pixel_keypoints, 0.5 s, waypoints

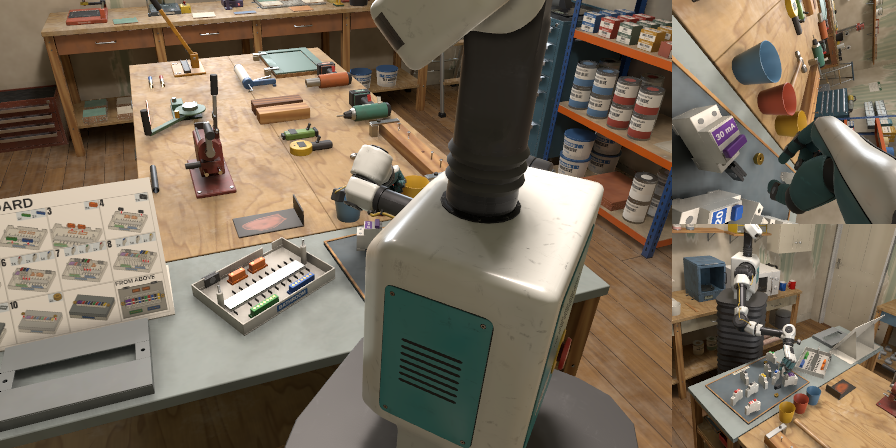R 150 -43 1362, 54 66 53, -18 -52 83, 12, tips 15 28 124, 15 66 126, 6 43 74, -10 40 66, -22 39 59. Base. Camera 812, -1 -85 -53

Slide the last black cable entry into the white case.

R540420503567474505564467500t500500500i500501500m500500500r500500500l501500500 B500500500
